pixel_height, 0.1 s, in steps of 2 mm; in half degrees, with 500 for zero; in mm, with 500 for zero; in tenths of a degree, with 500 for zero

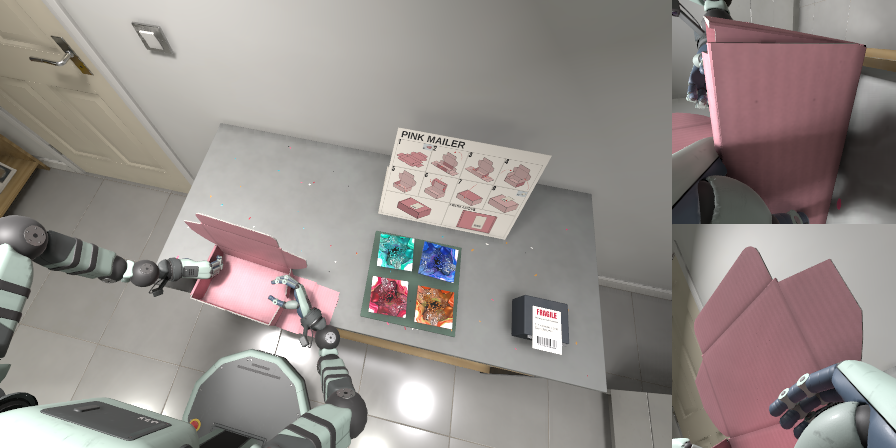R -175 929 192, -97 0 23, 22 -36 91, 30, tips 13 18 104, 18 61 106, 3 60 105, -11 61 102. L -377 988 288, 19 77 61, -96 1 29, 4, tips 10 -33 104, 17 -50 104, 4 -50 104, -10 -50 102. Base. Camera 1819, 0 92 39, 100 0 0

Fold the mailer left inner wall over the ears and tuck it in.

R272292446506500498500t500501500i500500500m500501500r500500500 L213262413502501499496t502479491i500503498m500504498r501504498 B500500500
